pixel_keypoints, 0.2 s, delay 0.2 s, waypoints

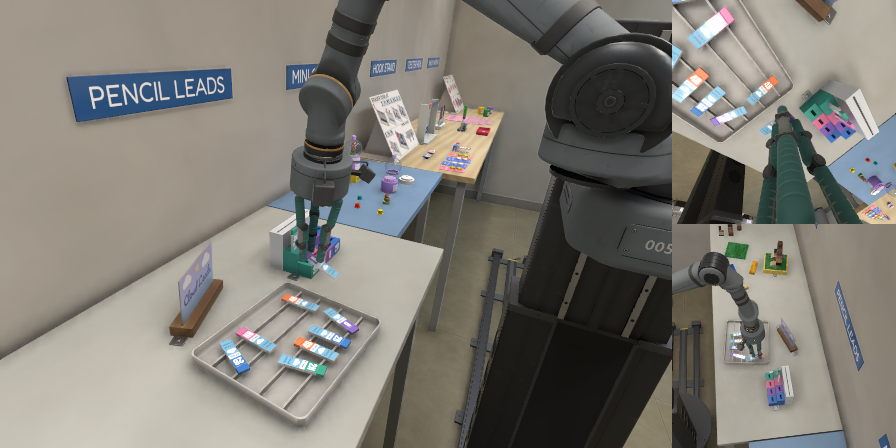R -46 53 740, -13 83 55, -90 -32 28, 23. Base. Camera 1293, 5 -90 -43

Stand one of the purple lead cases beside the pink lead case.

R507436580489508589475491577 B500500500
